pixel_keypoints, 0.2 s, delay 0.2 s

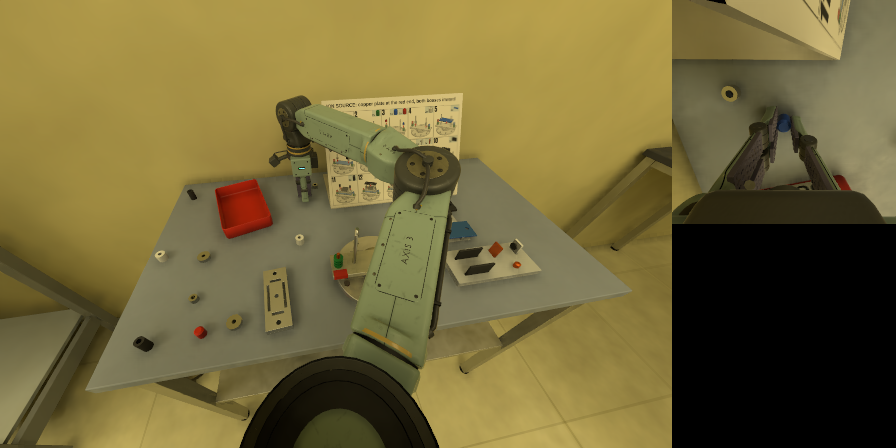R -99 -94 732, 0 70 71, 17 70 -69, 16. Base. Head 2 45. Camera 1329, 0 -70 -71

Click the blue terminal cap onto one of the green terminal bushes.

R463385451467436453468444461 B500500500
